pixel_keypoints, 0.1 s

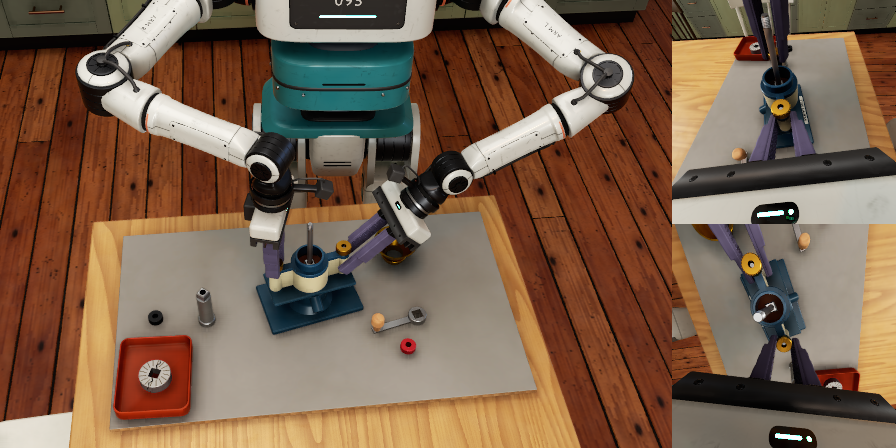R -108 70 1407, -3 66 75, -16 74 -66, 26. L 14 68 1471, -73 61 32, -33 -72 61, 22. Base. Camera 1254, 3 -66 -75

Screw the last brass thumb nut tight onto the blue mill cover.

R437490500439538503438578496 L555494500505547495509559504 B500500500
